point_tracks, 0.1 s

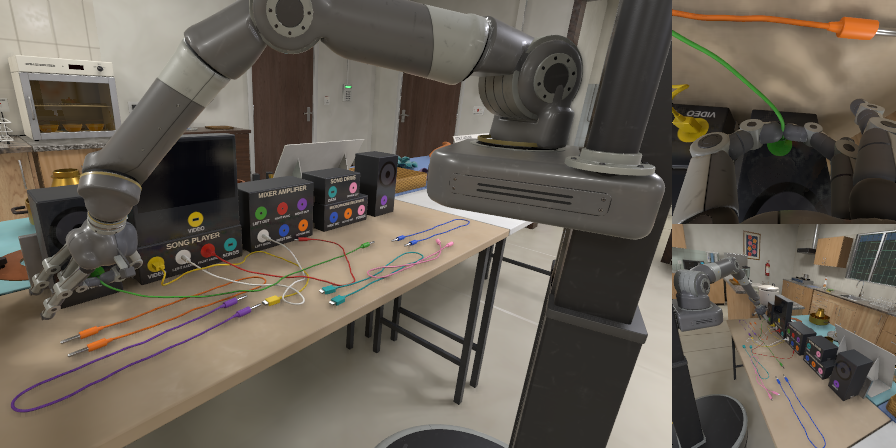R -492 123 780, -44 71 56, -64 19 -74, 0, tips 0 -13 156, 30 95 176, 0 8 158, -30 96 176. Base. Camera 437, 4 -95 -32
0: (102.8, 243.4, 0.713)
1: (102.9, 281.1, 0.788)
2: (92.2, 284.1, 0.773)
3: (0.000, -0.013, 0.156)
4: (0.030, 0.095, 0.176)
5: (0.000, 0.008, 0.158)
6: (-0.030, 0.096, 0.176)
base: (0.000, 0.000, 0.000)

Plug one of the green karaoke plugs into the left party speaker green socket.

0: (103.2, 243.4, 0.713)
1: (103.2, 281.3, 0.788)
2: (92.5, 284.3, 0.773)
3: (0.000, 0.006, 0.143)
5: (0.000, -0.023, 0.135)
base: (0.000, 0.000, -0.001)
